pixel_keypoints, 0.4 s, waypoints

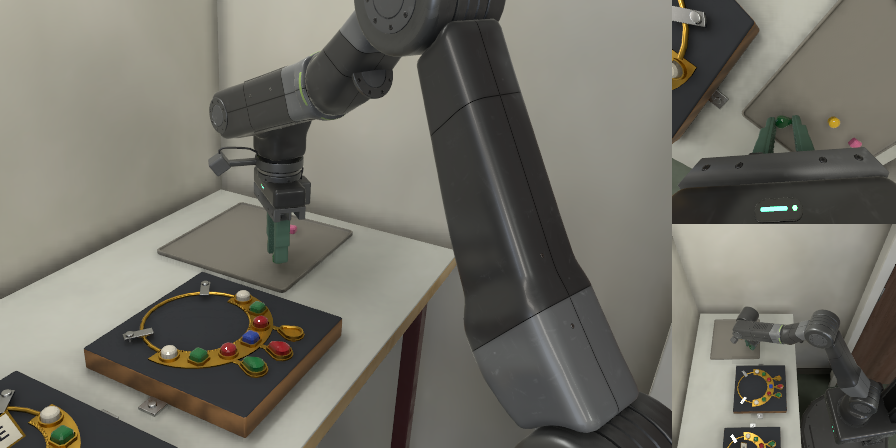R -89 40 980, -6 91 42, -37 -41 83, 24. Base. Camera 1286, 5 -91 -42

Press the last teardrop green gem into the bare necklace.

R445413427447536441441527420 B500500500
